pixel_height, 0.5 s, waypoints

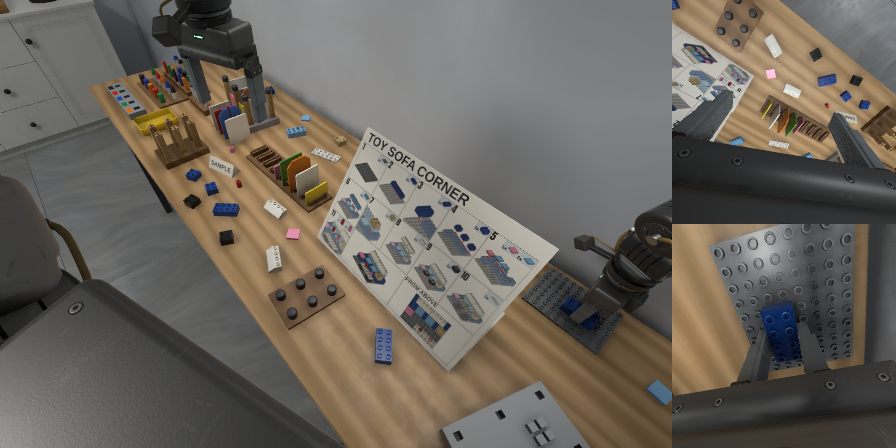R 510 618 307, 0 100 0, 78 0 62, 31. L -171 265 495, 0 100 0, -87 0 50, 110. Base. Head 30 49. Camera 648, 0 75 66, 100 0 0

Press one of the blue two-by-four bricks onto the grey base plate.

R579313017500500500469 L231103383500500500500 B500500500
